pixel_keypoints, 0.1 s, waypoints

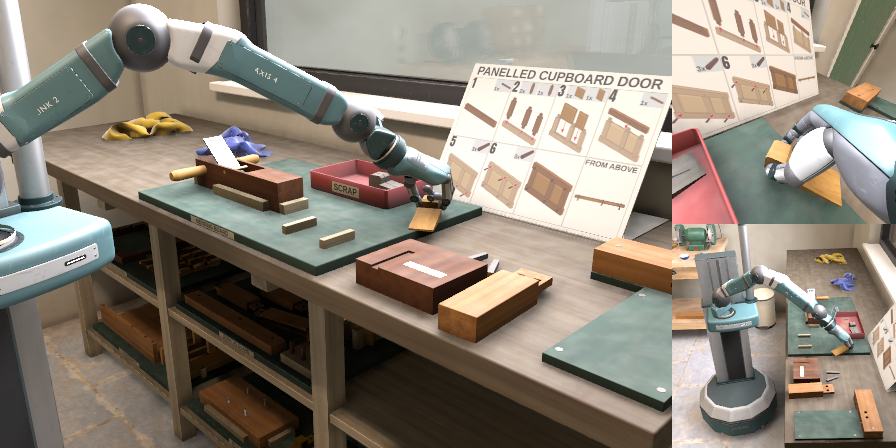R 179 -39 1240, 19 66 73, 94 9 -32, 16, tips 15 23 124, 15 66 126, 7 43 74. Base. Camera 410, -3 -95 -32

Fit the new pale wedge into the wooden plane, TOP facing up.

R589379493586450493604452495t500502499i500498499m500501500 B500500500
